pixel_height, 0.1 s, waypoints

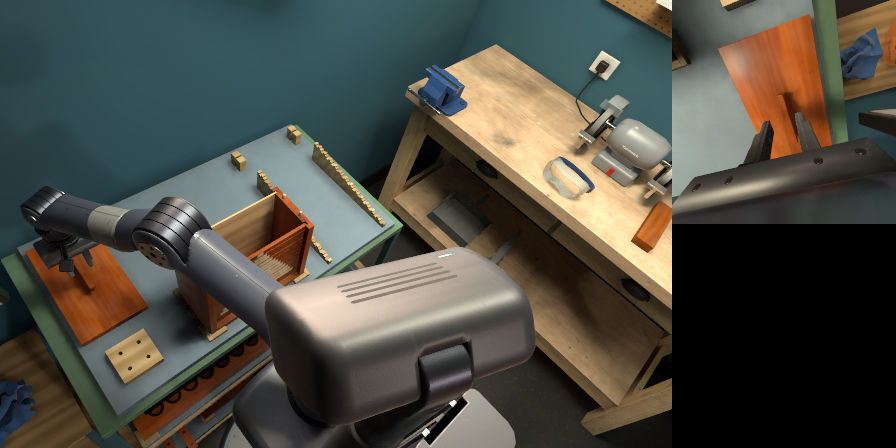R -438 1007 549, 0 100 0, -75 0 -67, 34. Base. Camera 1146, 14 79 59, 99 -17 0

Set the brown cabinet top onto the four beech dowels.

R078265136500500500494 B500501500
